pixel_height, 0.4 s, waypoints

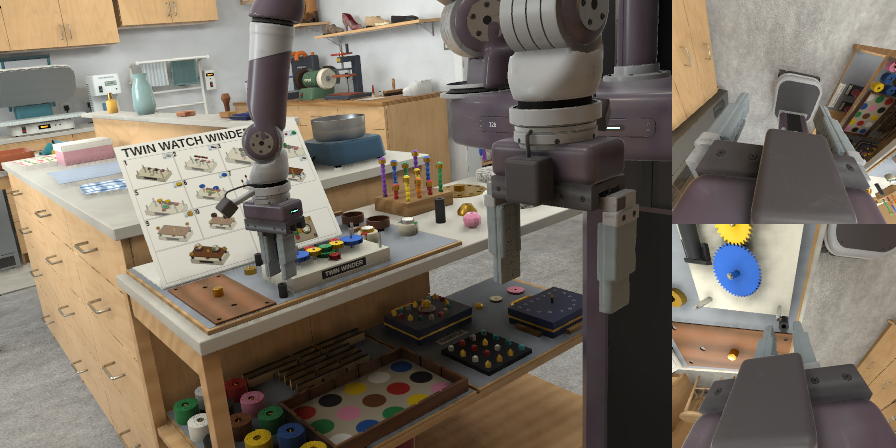R -131 340 989, 0 100 0, 80 0 -60, 26. L 171 206 498, 0 100 0, -60 0 80, 94. Base. Camera 401, -3 26 96, 99 10 0

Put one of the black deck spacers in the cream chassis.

R282284032500500500500 L555279195 B500500500
